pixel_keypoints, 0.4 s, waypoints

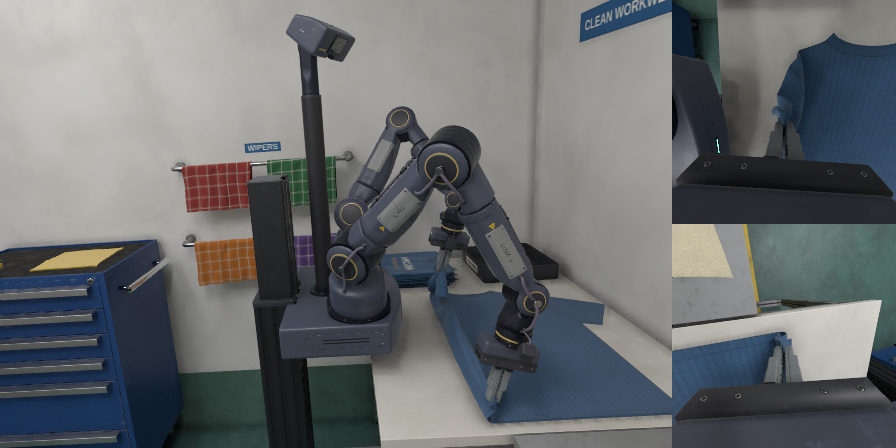R 323 349 915, -19 95 23, -98 -19 -2, 3. L 327 136 1389, -17 94 30, 98 17 3, 4. Base. Camera 1420, -7 -97 -22

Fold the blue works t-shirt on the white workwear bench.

R663676497650754497642752497 L606511498599565498595564498 B520503501
